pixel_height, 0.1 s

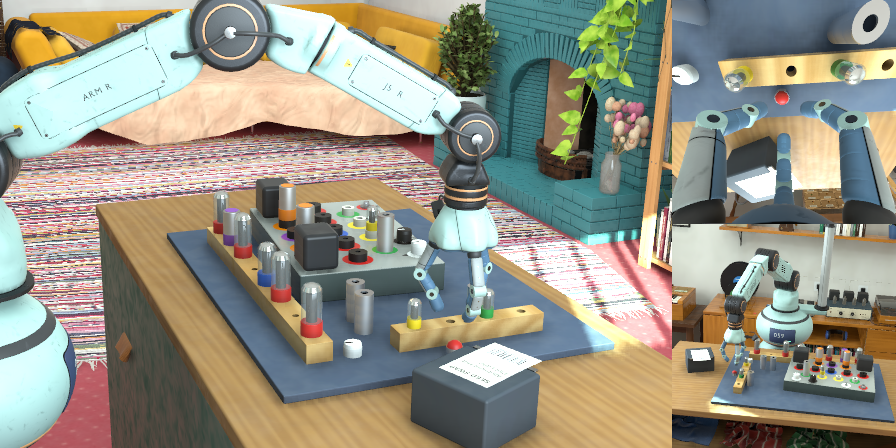R 184 558 1363, 0 100 0, 98 0 -22, 44, tips 0 -30 146, 26 15 146, -26 15 146. Base. Camera 646, 0 31 95, 100 -1 0

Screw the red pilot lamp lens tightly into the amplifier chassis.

R460319069500500499501t500500500i500499500m500500500 B500500500
